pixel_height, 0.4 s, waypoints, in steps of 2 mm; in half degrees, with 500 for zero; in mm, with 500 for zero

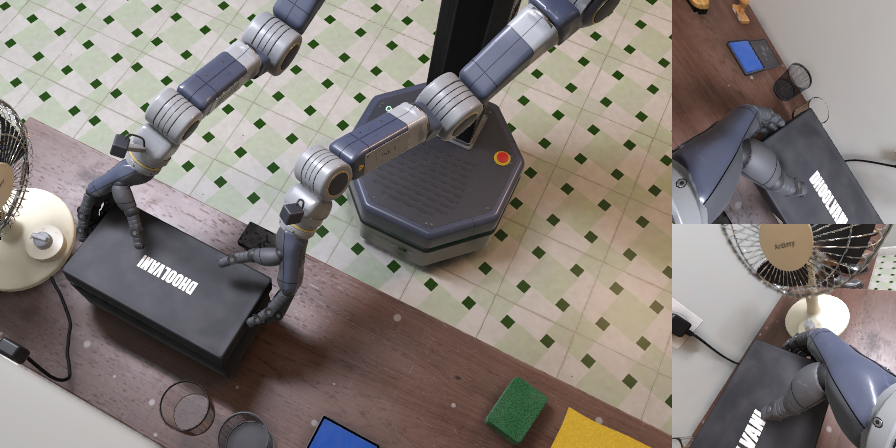R -379 1083 466, -4 62 -79, -94 24 24, 90, tips 15 -6 124, 21 99 125, 4 99 125, -12 100 122, -28 99 105. L -160 1083 372, -88 43 -23, -44 -48 76, 90, tips 15 6 124, 21 -99 125, 4 -100 125, -12 -100 122, -28 -99 105. Camera 2043, -1 91 41, 100 1 0

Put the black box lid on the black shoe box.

R106240477501500499498t500500500i499499499m500497500r500500500l500500500 L233292478501501501498t500500500i500501500m500504501r500500500l500500500
